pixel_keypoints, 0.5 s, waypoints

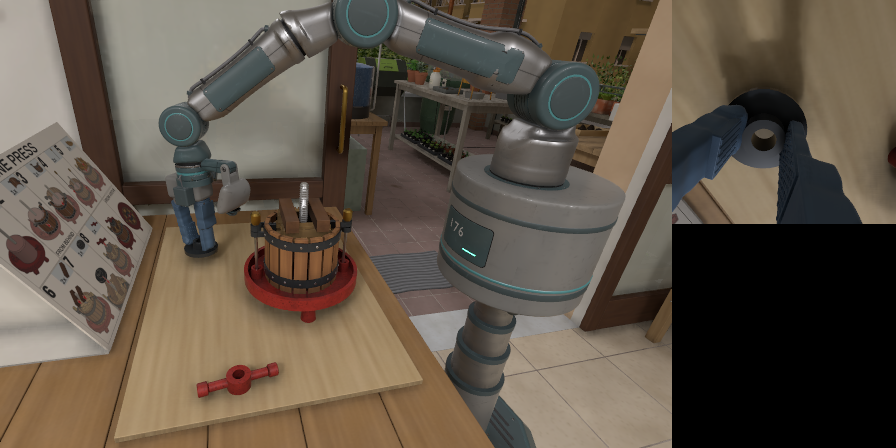R -277 40 811, 2 91 40, 91 15 -39, 31. Base. Camera 466, 7 -89 -44

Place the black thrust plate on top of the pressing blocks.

R394329356393426368409432358
